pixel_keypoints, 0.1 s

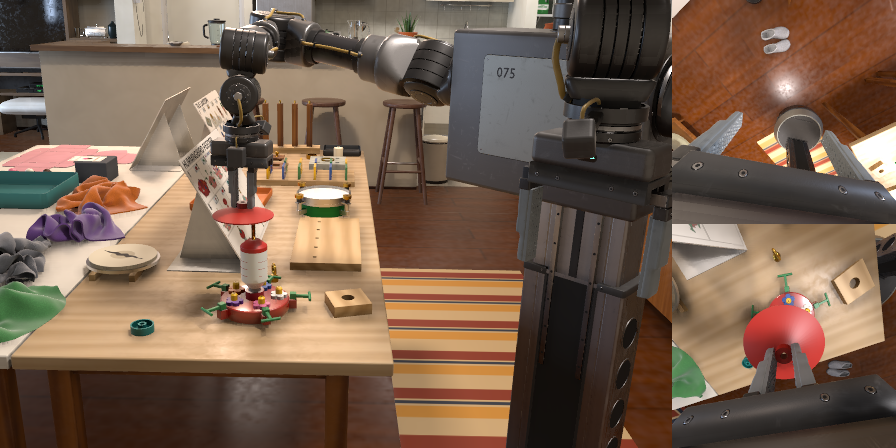R -182 -44 1313, -2 95 31, 99 7 -15, 21. L 235 38 635, -2 95 31, -69 -23 69, 110. Base. Camera 597, 2 -95 -31

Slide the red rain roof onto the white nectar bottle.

R415382500412472499421473502 L762371500685532500814588500 B500500500
